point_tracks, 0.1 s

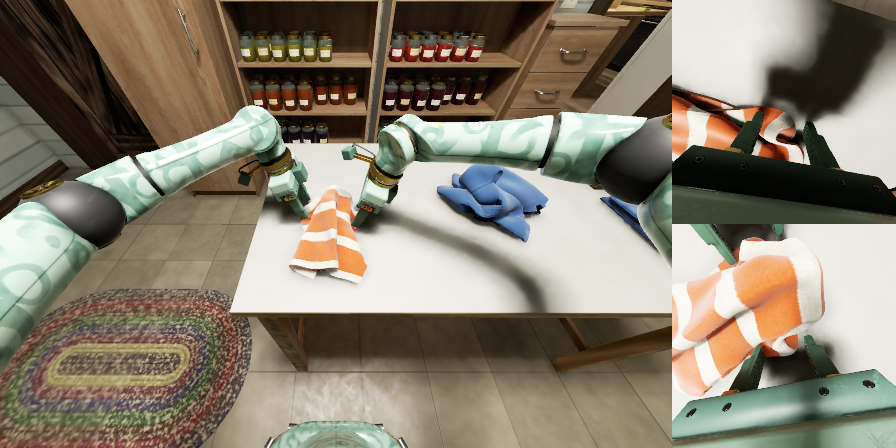R 58 -27 561, -30 57 76, 25 -72 64, 55. L -81 -48 578, 32 63 71, 0 -75 67, 55. Base. Head 0 49. Camera 427, 0 -66 -75
0: (379.9, 177.3, 0.470)
1: (355.2, 223.0, 0.537)
2: (360.8, 202.3, 0.585)
10: (280.4, 166.9, 0.494)
11: (304.7, 194.7, 0.603)
12: (302.1, 214.9, 0.553)
base: (0.000, 0.000, 0.000)
head: (0.002, 0.849)

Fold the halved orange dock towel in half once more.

0: (379.7, 177.8, 0.471)
1: (355.1, 223.3, 0.539)
2: (360.8, 202.6, 0.587)
10: (280.6, 168.0, 0.495)
11: (304.8, 195.5, 0.605)
12: (302.2, 215.8, 0.555)
